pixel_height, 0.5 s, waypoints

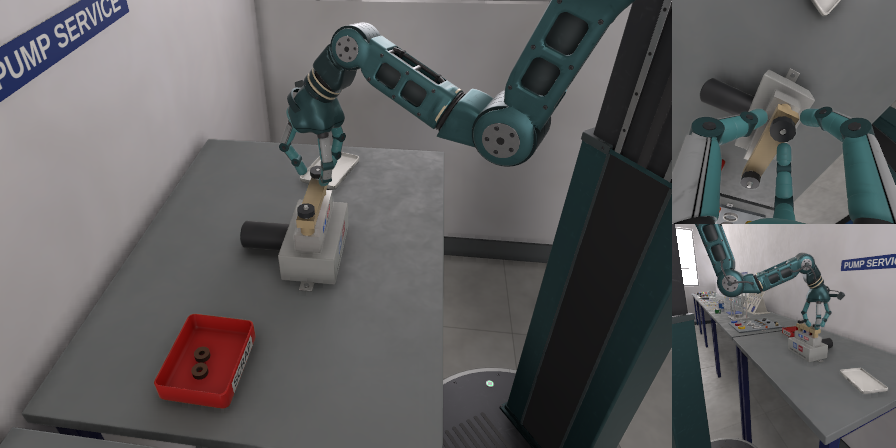R -48 536 839, -1 100 0, 98 1 -21, 44, tips 0 -30 152, 26 15 152, -27 15 152. Base. Camera 687, -2 62 78, 100 3 0

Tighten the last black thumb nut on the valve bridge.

R337162155500487500501t500500500i501500500m500500500 B500500500
